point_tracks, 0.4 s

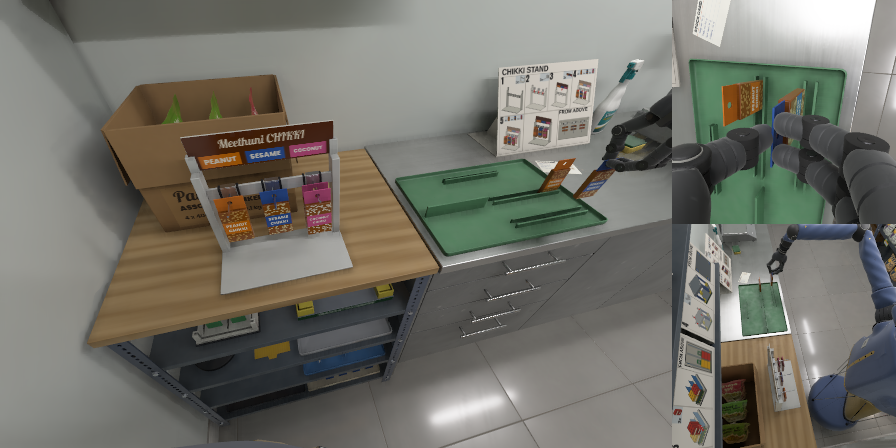R 687 -152 679, -7 45 89, 23 87 -43, 0, tips 0 -20 177, 15 0 173, -15 0 172. Base. Camera 554, -1 -72 -70
0: (674.3, 122.1, 0.572)
1: (614.8, 157.2, 0.683)
2: (620.2, 163.6, 0.674)
3: (0.000, -0.020, 0.177)
4: (0.015, 0.000, 0.173)
5: (-0.015, 0.000, 0.172)
base: (0.000, 0.000, 0.000)

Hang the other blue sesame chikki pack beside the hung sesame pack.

0: (669.9, 122.4, 0.569)
1: (610.8, 157.6, 0.680)
2: (616.3, 164.1, 0.671)
3: (0.000, -0.016, 0.175)
4: (0.015, -0.003, 0.171)
5: (-0.015, -0.003, 0.170)
